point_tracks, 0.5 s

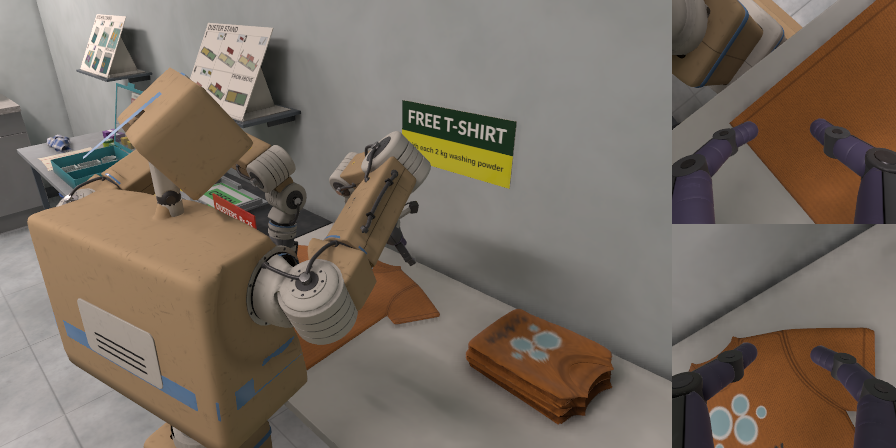R 176 66 1290, 48 52 70, 26 69 -68, 45, tips 0 -31 146, 0 31 146. L -133 162 1152, -12 94 31, -13 -33 94, 44, tips 0 31 146, 0 -30 147. Base. Camera 1579, -5 -90 -44
0: (385.8, 224.4, 1.205)
1: (401.4, 240.2, 1.312)
2: (410.6, 259.1, 1.268)
3: (0.000, -0.031, 0.146)
4: (0.000, 0.031, 0.146)
10: (279.7, 245.9, 1.115)
11: (274.4, 289.8, 1.182)
12: (275.0, 303.0, 1.122)
13: (0.000, 0.031, 0.146)
14: (0.000, -0.030, 0.147)
base: (0.000, 0.000, 0.000)

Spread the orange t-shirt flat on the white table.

0: (382.1, 233.1, 1.248)
1: (395.2, 245.7, 1.359)
2: (410.5, 260.2, 1.315)
3: (0.000, -0.031, 0.145)
4: (0.000, 0.031, 0.147)
10: (281.7, 259.0, 1.115)
11: (271.1, 302.8, 1.177)
12: (279.9, 316.4, 1.122)
